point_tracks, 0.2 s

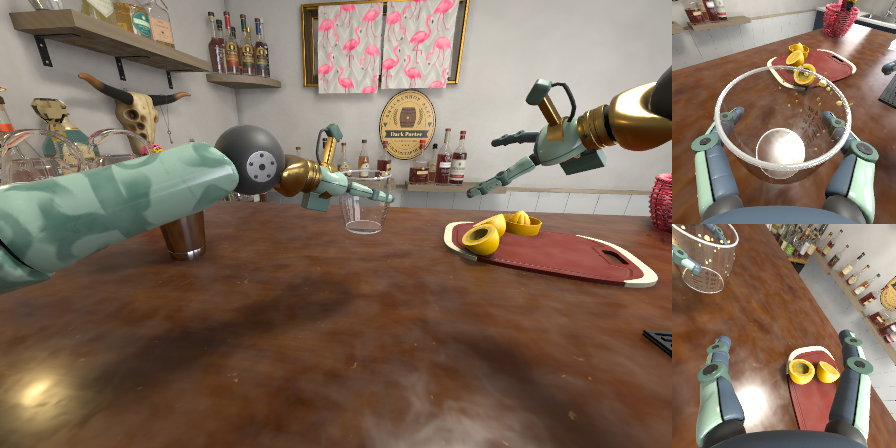R 193 -75 338, -48 13 87, 54 -74 41, 83, tips 0 -50 96, 0 49 97. L 46 -43 373, 75 11 65, 60 27 -75, 61, tips 0 36 96, 0 -36 97. Camera 237, 0 -94 -35
0: (618.9, 120.4, 0.234)
1: (473.1, 192.1, 0.317)
2: (498.3, 139.6, 0.359)
3: (0.000, -0.050, 0.096)
4: (0.000, 0.049, 0.097)
10: (294.5, 172.2, 0.295)
11: (389.3, 197.9, 0.342)
12: (348.8, 187.1, 0.403)
13: (0.000, 0.036, 0.096)
14: (0.000, -0.036, 0.097)

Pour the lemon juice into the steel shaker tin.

0: (611.7, 151.3, 0.240)
1: (466.4, 209.4, 0.318)
2: (496.6, 167.2, 0.368)
10: (318.4, 214.2, 0.305)
11: (403.7, 232.7, 0.356)
12: (369.7, 219.2, 0.406)
13: (0.000, 0.015, 0.095)
14: (0.000, -0.002, 0.090)
